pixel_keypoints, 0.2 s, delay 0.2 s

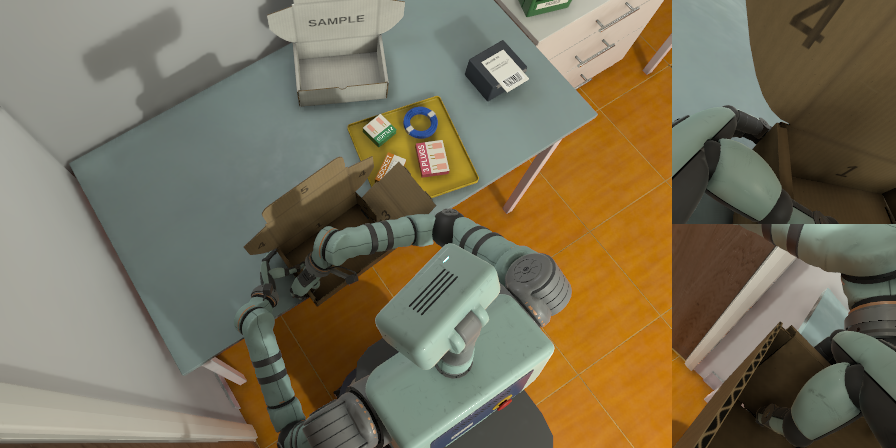R -74 173 1487, 3 36 93, -83 53 -17, 4, tips 14 25 103, 18 40 104, 3 41 104. L -109 78 1479, 79 -48 38, 61 53 -58, 78, tips 19 5 103, 17 -81 106, 3 -89 105. Base. Camera 2256, -2 -34 -94

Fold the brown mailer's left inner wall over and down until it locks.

R465582499473598499467603500t503528487i498480489m501490494 L418587513468564516448535510t489500499i499505501m500500500 B500500500
